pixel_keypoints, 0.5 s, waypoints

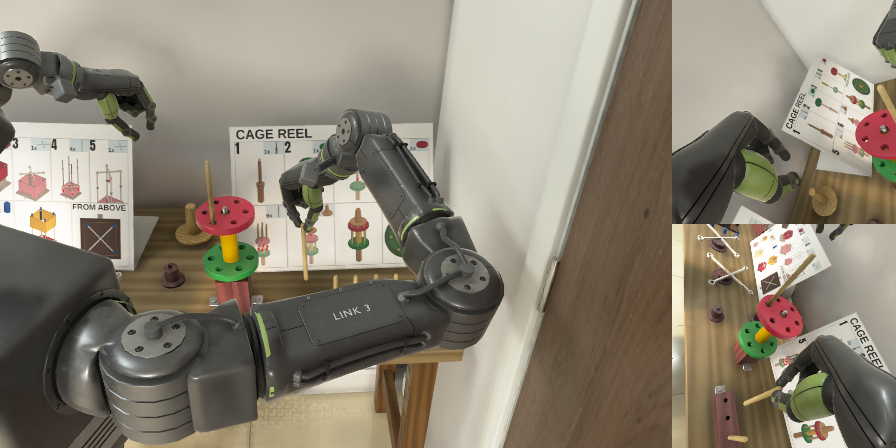R -55 -2 999, -1 80 60, -80 -36 47, 0, tips 15 38 124, 16 56 125, 7 45 67, -10 42 59, -22 41 54. L -337 -166 1029, 21 65 73, -73 60 -32, 7, tips 15 -31 125, 15 -62 125, 6 -44 74, -10 -40 66, -21 -39 60. Base. Camera 836, 1 -80 -60

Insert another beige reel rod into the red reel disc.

R417262456430370462415367456t501506498i501495498m500499500r500499500l501499501 L272269500298363499314349501t500500500i500500500m500500500l500500500 B500500500
